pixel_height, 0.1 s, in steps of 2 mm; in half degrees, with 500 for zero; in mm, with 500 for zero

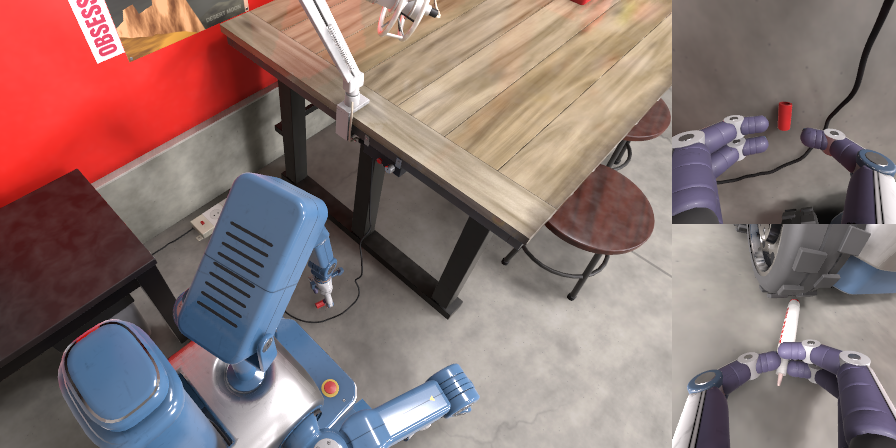R 210 1478 295, -81 57 -14, -39 -33 86, 1, tips 0 -12 130, 12 3 128, -12 9 131. L -3 1429 706, 0 100 0, 49 0 -87, 31, tips 0 25 130, 12 -23 131, -12 -23 130. Camera 1491, 3 81 58, 100 -3 0

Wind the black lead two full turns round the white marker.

R391422006500500500499t500504497i500501500m500493497 L321295031500500500499t500500500i500500500m500500500
